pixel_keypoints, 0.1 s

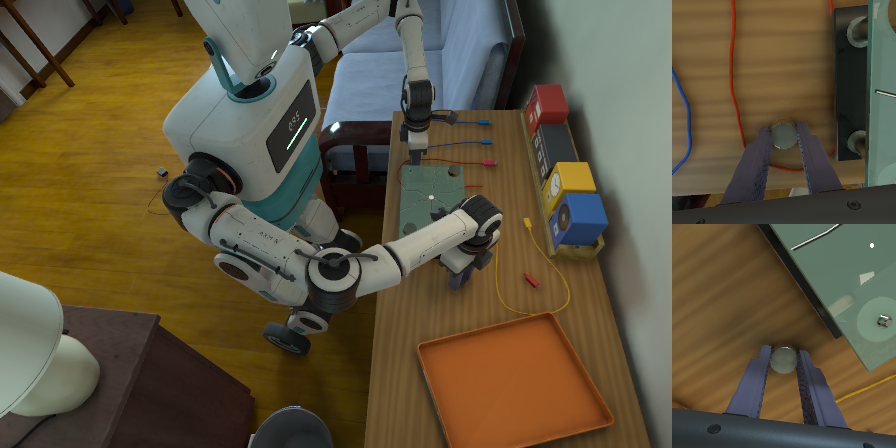R 297 133 904, 12 57 81, 78 -56 28, 31. L 234 -165 1122, 12 57 81, -8 82 -56, 31. Base. Camera 861, -12 -57 -81

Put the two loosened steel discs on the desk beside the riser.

R630543500612592498631570502 L579371500577428496577404503 B500500500
